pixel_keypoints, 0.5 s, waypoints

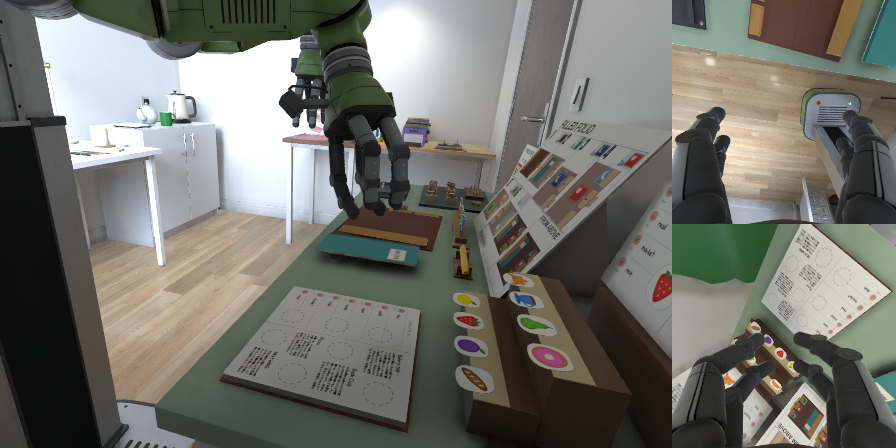R 43 -26 428, 17 98 -11, -36 17 92, 31, tips 18 -29 147, 18 19 147, -18 19 147, -18 -19 147. L -59 -248 870, -5 94 33, -15 32 -94, 126, tips 18 74 147, 18 -74 147, -18 -74 147, -18 74 147. Base. Camera 284, 5 -94 -33

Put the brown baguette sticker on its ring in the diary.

R508373450551510434532525398t500511499i500495499m500495499r500505499 L476263500467347500480342500 B500500500
